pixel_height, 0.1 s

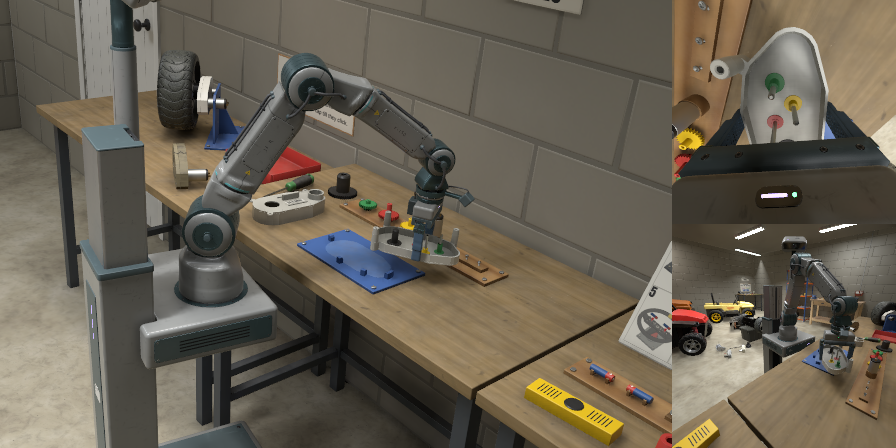R 261 806 1651, -2 100 3, -34 2 -94, 104. Base. Camera 888, 3 42 91, 100 -7 0

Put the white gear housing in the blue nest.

R402238075498529500490 B500500500
